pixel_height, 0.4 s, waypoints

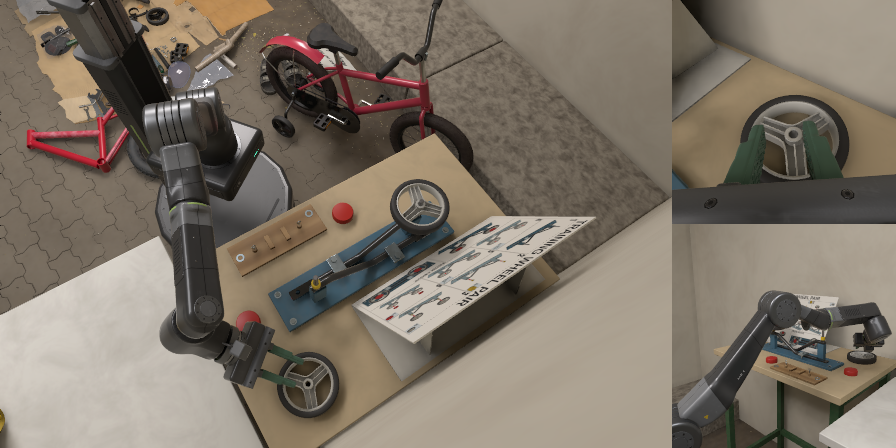R -59 889 94, 82 51 -27, -31 0 -95, 33. Camera 964, 3 91 42, 100 -3 0

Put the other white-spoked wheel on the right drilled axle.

R288375069500500500500
